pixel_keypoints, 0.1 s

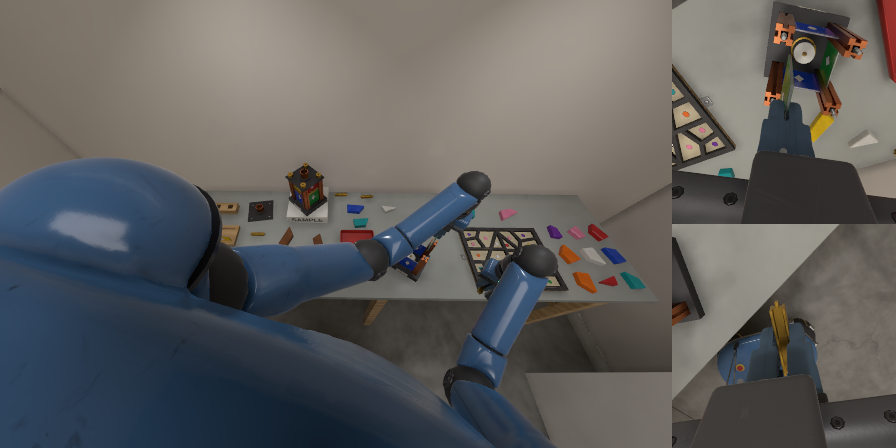R 461 189 699, 7 47 88, 81 48 -33, 11. L 340 31 741, 0 56 83, -81 -49 33, 2. Base. Camera 891, 0 -56 -83

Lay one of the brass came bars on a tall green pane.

R670574500644586497651593503 L619481498601512496604515501 B500500500
